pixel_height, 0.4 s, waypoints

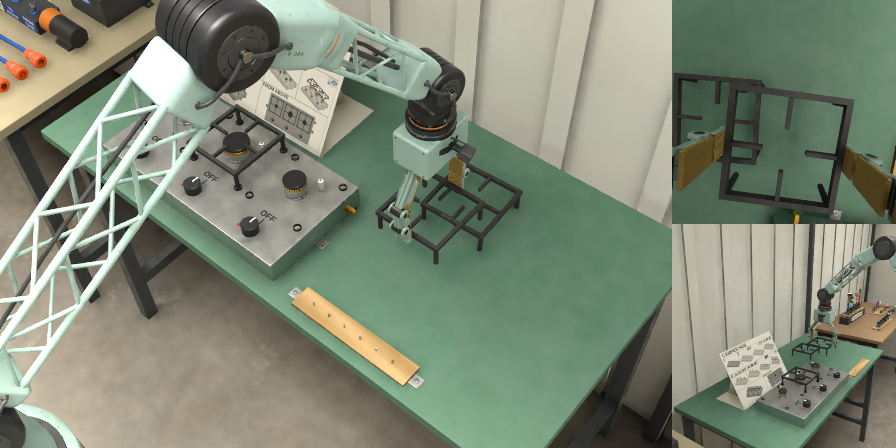R 101 1319 1097, 2 100 1, -67 2 -74, 150. Camera 1435, -5 78 63, 100 6 0

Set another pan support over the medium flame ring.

R356192119499500502491
